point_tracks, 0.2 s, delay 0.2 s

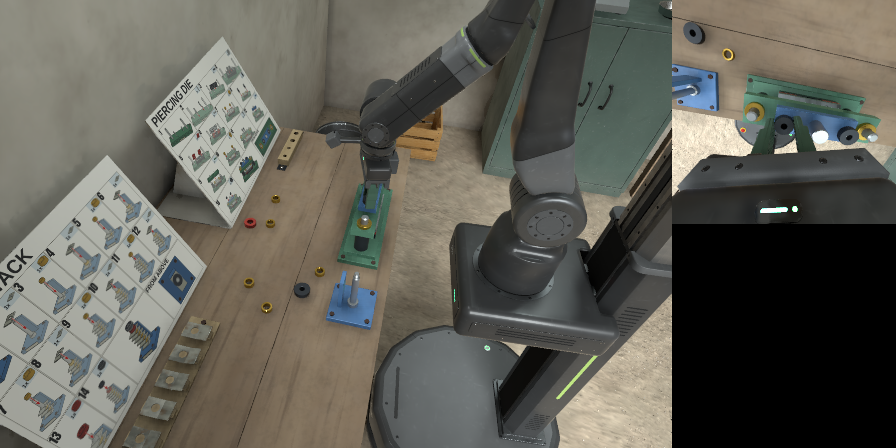R 72 -56 988, -6 71 70, -7 -71 71, 26. Base. Camera 775, 6 -71 -70
0: (375.4, 151.2, 0.904)
1: (369.8, 204.2, 0.972)
2: (367.2, 189.8, 1.005)
base: (0.000, 0.000, 0.000)

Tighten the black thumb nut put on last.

0: (375.3, 151.1, 0.904)
1: (377.4, 205.1, 0.971)
2: (359.7, 188.9, 1.005)
